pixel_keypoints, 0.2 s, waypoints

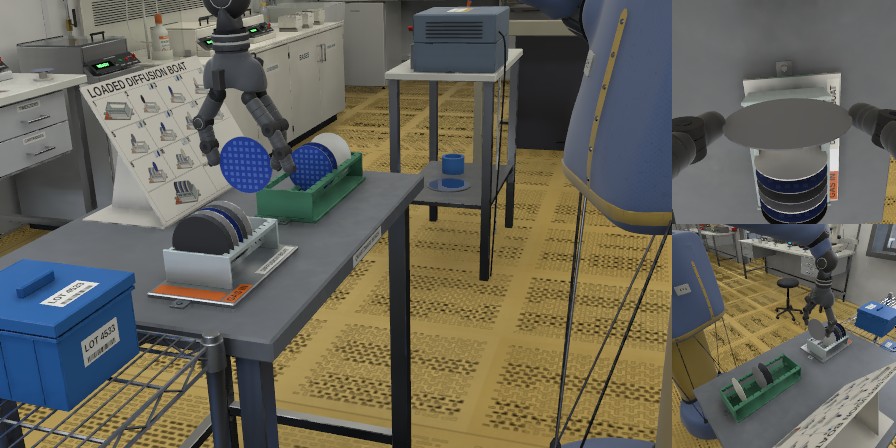R -159 -113 1334, 5 94 35, 88 13 -46, 116, tips 0 -57 177, 15 59 179, -15 103 172. Base. Camera 505, -4 -94 -34

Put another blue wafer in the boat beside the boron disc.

R386318471363420469423432473t500505500i500494500m500500500 B500500500
